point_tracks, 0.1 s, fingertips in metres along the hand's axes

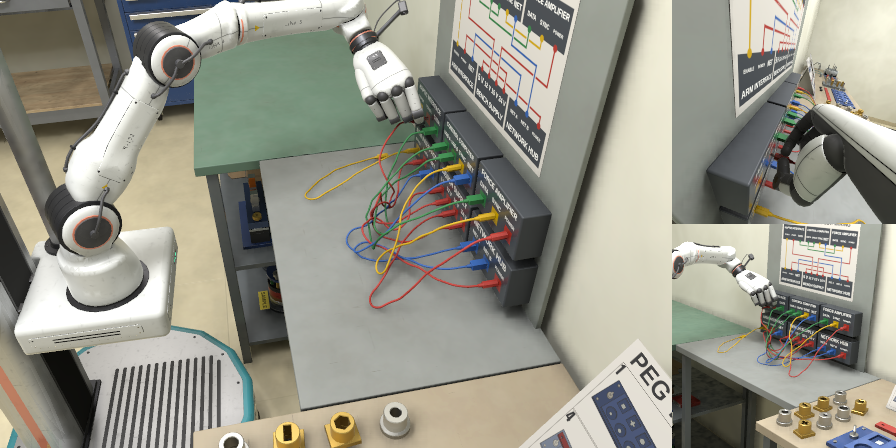R 179 -222 1259, 46 73 51, 15 50 -85, 0, tips 24 53 155, 26 78 157, 9 65 88, -14 61 79, -31 59 72. Base. Camera 775, -3 -78 -62
0: (393.9, 75.3, 1.198)
1: (414.9, 120.6, 1.268)
2: (417.4, 123.7, 1.251)
3 thumb: (0.024, 0.053, 0.155)
4 index: (0.026, 0.078, 0.157)
5 middle: (0.009, 0.065, 0.088)
6 ring: (-0.014, 0.061, 0.079)
7 little: (-0.031, 0.059, 0.072)
base: (0.000, 0.000, 0.000)

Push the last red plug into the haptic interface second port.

0: (394.5, 75.3, 1.198)
1: (415.5, 120.6, 1.268)
2: (418.1, 123.8, 1.250)
3 thumb: (0.026, 0.065, 0.149)
4 index: (0.028, 0.067, 0.150)
